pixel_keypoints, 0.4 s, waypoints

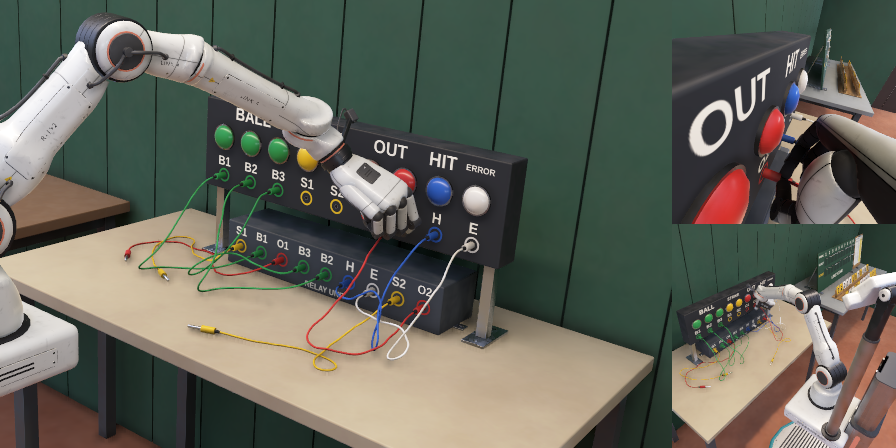R 114 22 1832, 19 76 62, 81 24 -53, 0, tips 24 54 154, 27 76 155, 9 63 90, -15 60 81, -31 59 73. Base. Camera 755, 7 -95 -30

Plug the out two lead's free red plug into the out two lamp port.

R546444499545510503564518495t500479500i497525501m500499512r500498512l501497507 B501500500
